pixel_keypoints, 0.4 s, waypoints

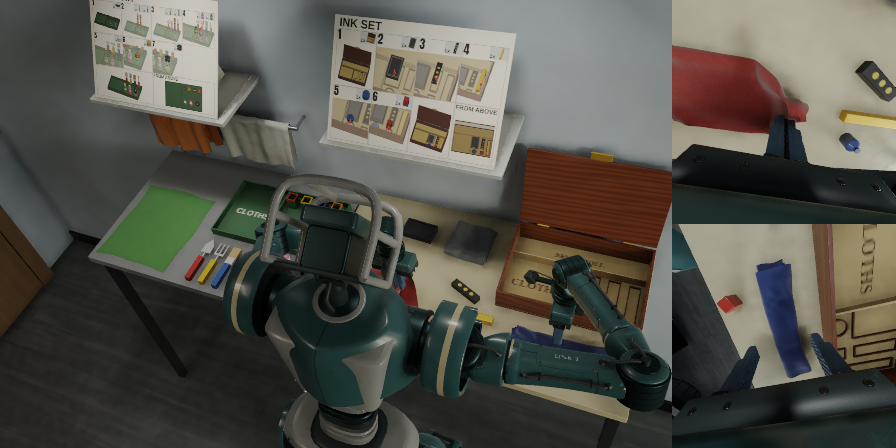R 526 236 1564, 15 65 75, 39 -73 56, 73. L 168 157 1758, 22 66 72, 87 20 -46, 3. Base. Camera 1512, -15 -65 -75

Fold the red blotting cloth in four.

R728605500 L566558506575601507564596508 B500500500
